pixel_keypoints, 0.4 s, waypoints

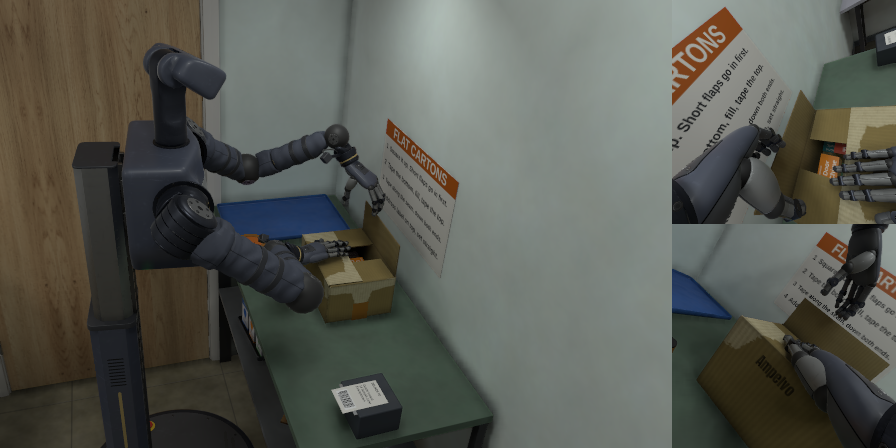R -47 134 1915, 29 64 71, 72 -63 28, 29, tips 56 104 74, 27 142 99, 5 154 101, -18 145 98, -39 121 88. L 74 -51 1888, -8 86 50, -89 -28 36, 79, tips 15 0 124, 21 -94 125, 4 -94 125, -12 -96 121, -27 -92 108. Base. Camera 1153, 8 -86 -50

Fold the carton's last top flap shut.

R472534504479578504489565503t498501501i500500497m500500500r500503497l499500500 L530412514509462508543469520t500501500i500500501m500499500r500500500l499497498 B500500499
